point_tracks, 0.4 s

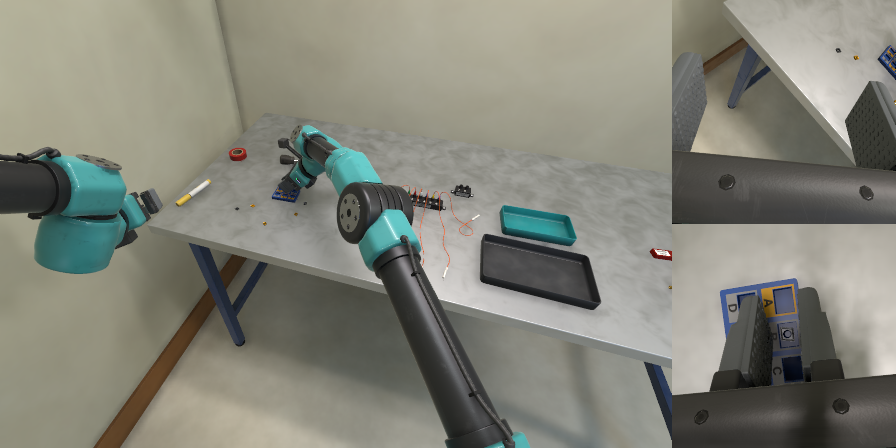R -156 -125 1032, -70 37 61, 26 -67 70, 21. L -395 -28 620, -25 -25 93, 91 -39 14, 94. Camera 655, 0 -72 -69
0: (310.0, 164.7, 0.958)
1: (282.9, 186.9, 1.018)
2: (287.6, 179.4, 1.046)
10: (99.3, 224.4, 0.507)
11: (155.7, 196.9, 0.628)
12: (95.2, 219.9, 0.611)

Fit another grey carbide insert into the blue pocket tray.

0: (308.7, 160.8, 0.948)
1: (280.3, 185.1, 1.002)
2: (287.0, 174.4, 1.042)
